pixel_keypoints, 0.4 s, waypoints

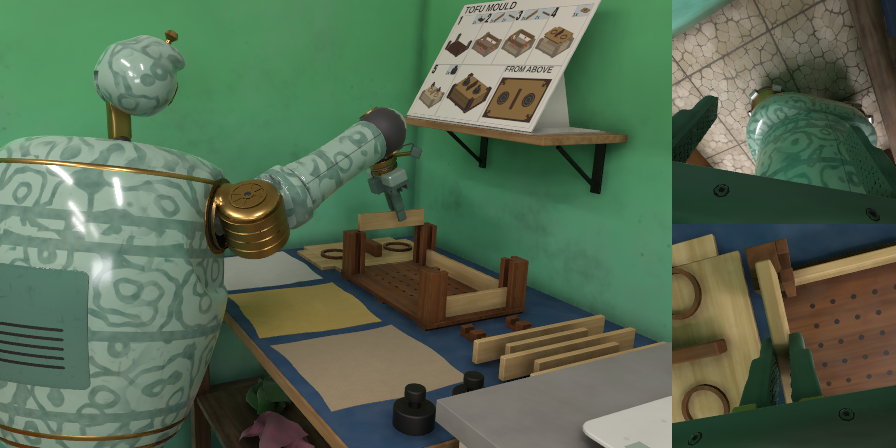R 152 -22 1561, 31 87 38, 44 22 -87, 11. L -489 334 1420, -3 97 23, 97 8 -22, 110. Base. Camera 1307, 2 -97 -23

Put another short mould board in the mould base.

R548424501559490498564492504 L275649500304731500252719500 B500500500
